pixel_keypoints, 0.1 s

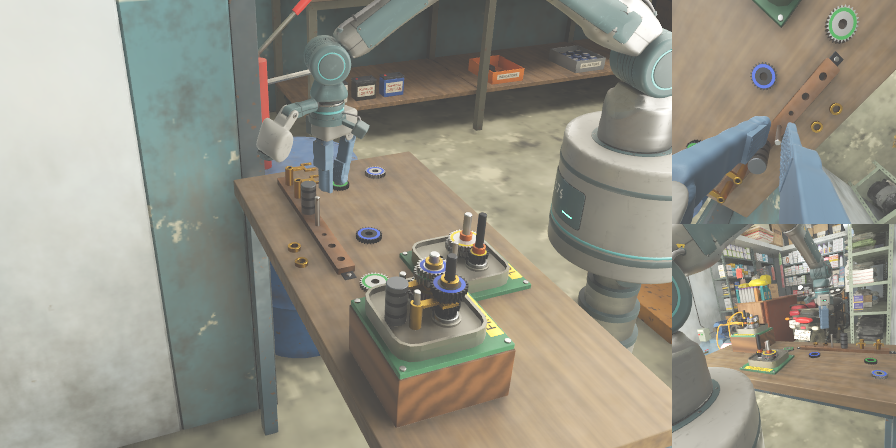R -16 -78 1398, 0 86 50, -73 34 -59, 18. Base. Camera 1567, 0 -86 -51

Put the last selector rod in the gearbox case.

R478354515485434514471442515 B500500500
